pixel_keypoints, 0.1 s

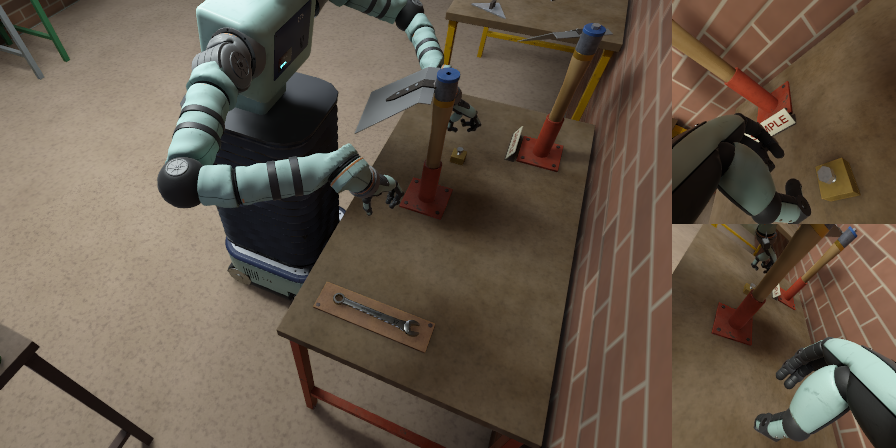R 97 -39 984, 3 62 78, 87 -40 29, 40, tips 12 13 104, 18 65 105, 3 65 105. L 381 -279 1352, 2 62 78, -100 0 3, 16, tips 14 -19 90, 14 -60 92, 5 -37 63. Base. Camera 1657, -3 -62 -78

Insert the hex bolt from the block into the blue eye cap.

R546414500530481499555463501t500500500i500501500m500501500 L631325511616373510631373511t501501500i500500500m500500500 B500500500
